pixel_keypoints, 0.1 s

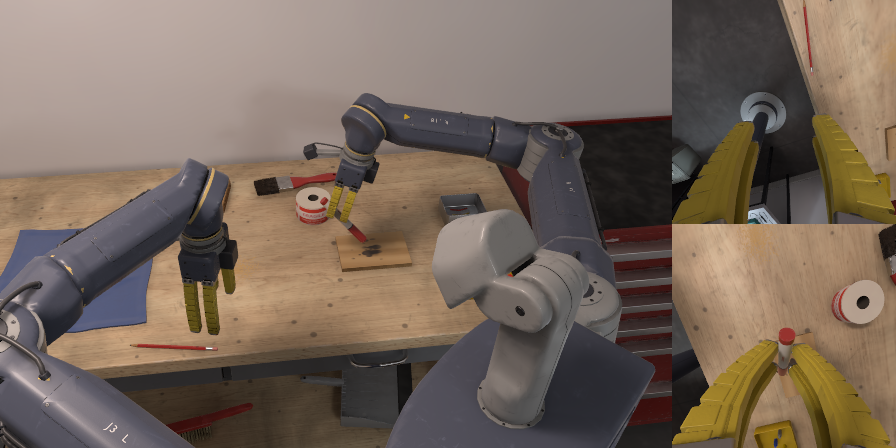R 7 -26 1439, -24 72 65, 22 -61 76, 14. L -203 139 1114, -1 76 65, 15 -64 75, 71. Camera 1961, 2 -76 -65

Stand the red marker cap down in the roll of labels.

R520398524494459524497448520 L362550526370601521369654528
